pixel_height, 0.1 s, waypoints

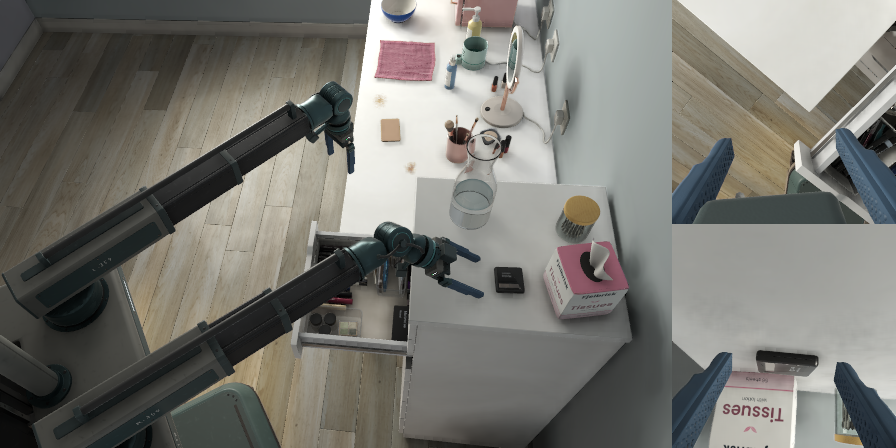R 238 1133 601, 78 62 -5, 6 1 100, 80. L -69 1224 1031, -1 100 1, 63 1 -78, 80. Camera 1470, -6 83 55, 100 7 0

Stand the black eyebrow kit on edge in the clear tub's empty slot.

R481276328500499499500 L340159246499501500500
